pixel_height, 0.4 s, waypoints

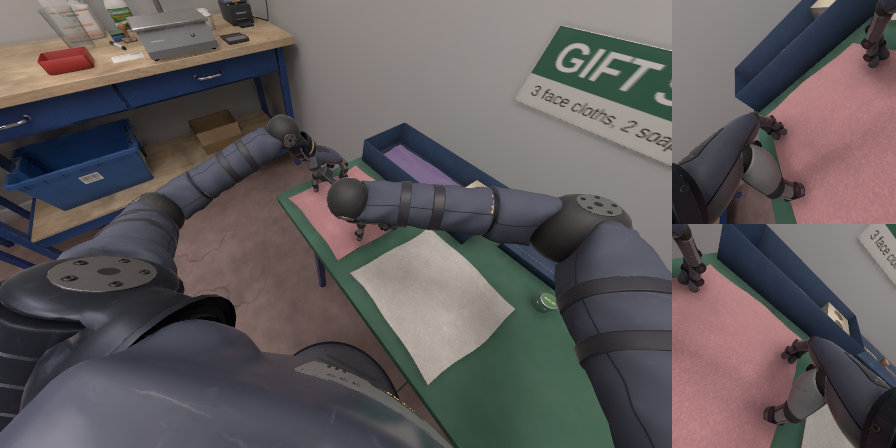R 98 479 334, 1 100 1, 80 -2 60, 78, tips 15 0 124, 24 93 125, 6 93 125, -10 41 66, -21 39 60. L -19 479 502, 1 100 1, -84 2 -54, 78, tips 15 0 124, 24 -93 125, 6 -93 125, -10 -40 66, -21 -39 60. Base. Camera 496, 0 81 58, 100 0 0

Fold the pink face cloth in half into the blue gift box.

R372227014500500500488t500507500i500494501m500495501r500500499l500500500 L329182013500500500490t500494500i500506500m500505500r500500500l500500500 B500500500
